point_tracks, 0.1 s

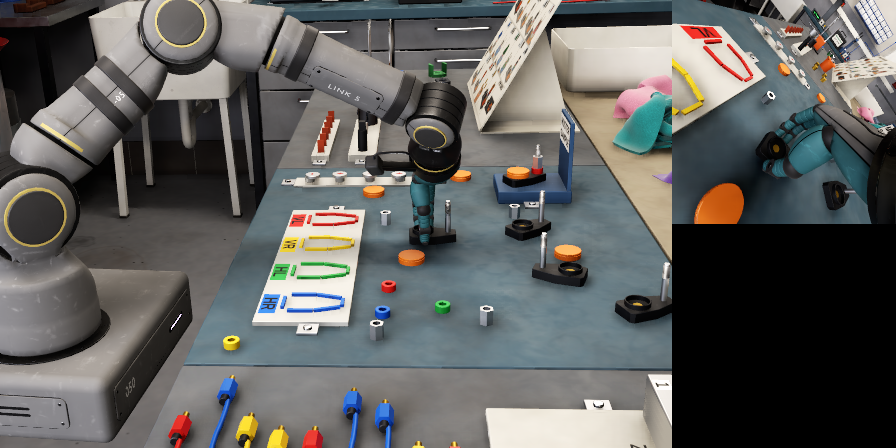R 122 7 1211, 4 93 36, 8 -37 93, 34, tips 13 14 105, 21 60 106, 6 61 106. Base. Camera 469, -4 -93 -37
0: (423.4, 144.4, 1.168)
1: (423.8, 235.3, 1.187)
2: (423.2, 220.9, 1.236)
3: (0.013, 0.014, 0.105)
4: (0.021, 0.060, 0.106)
5: (0.006, 0.061, 0.106)
base: (0.000, 0.000, 0.000)

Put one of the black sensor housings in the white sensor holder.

0: (423.4, 144.5, 1.168)
1: (423.7, 233.0, 1.195)
2: (423.3, 223.3, 1.228)
3: (0.015, 0.039, 0.098)
4: (0.019, 0.050, 0.103)
5: (0.005, 0.050, 0.102)
